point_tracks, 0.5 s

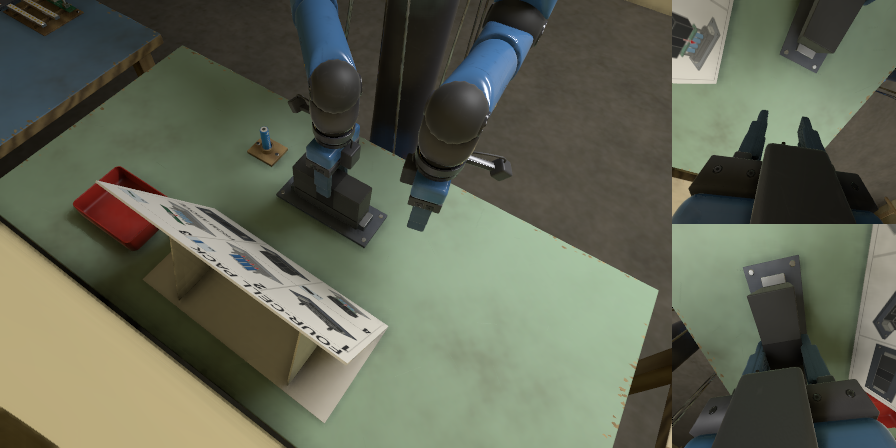R -7 -84 806, -3 51 86, -56 70 -44, 45. L 142 -22 713, -3 51 86, 34 -81 49, 44. Base. Camera 744, 2 -51 -86
0: (332.5, 135.1, 0.703)
1: (340.6, 167.7, 0.820)
2: (321.2, 190.4, 0.791)
10: (436.1, 164.8, 0.610)
11: (424.2, 194.9, 0.729)
12: (415.0, 225.2, 0.697)
base: (0.000, 0.000, 0.000)

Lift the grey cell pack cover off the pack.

0: (333.0, 100.7, 0.646)
1: (340.2, 142.5, 0.761)
2: (322.5, 162.4, 0.737)
10: (436.2, 164.5, 0.610)
11: (424.2, 194.7, 0.729)
12: (415.1, 225.0, 0.697)
